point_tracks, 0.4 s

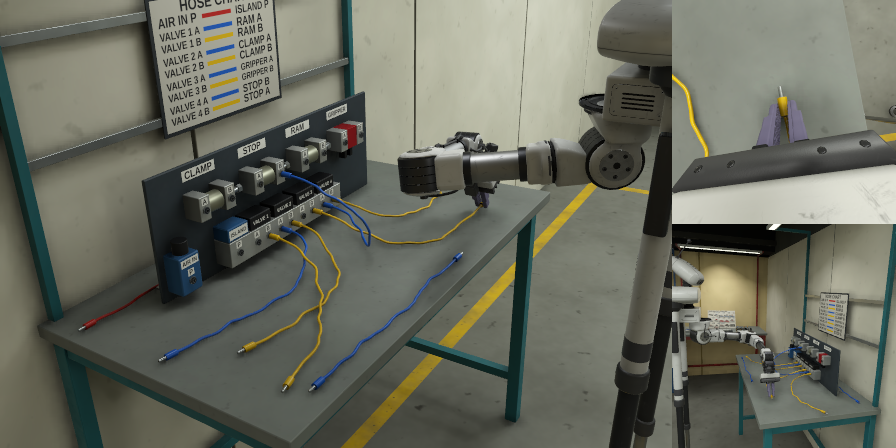R 399 -60 1904, 32 61 72, 83 19 -53, 12. Base. Camera 769, -4 -91 -41
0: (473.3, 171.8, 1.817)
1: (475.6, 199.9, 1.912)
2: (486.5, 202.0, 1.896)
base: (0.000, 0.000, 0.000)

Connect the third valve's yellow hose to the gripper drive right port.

0: (459.7, 157.0, 1.812)
1: (457.6, 185.9, 1.909)
2: (465.0, 186.3, 1.904)
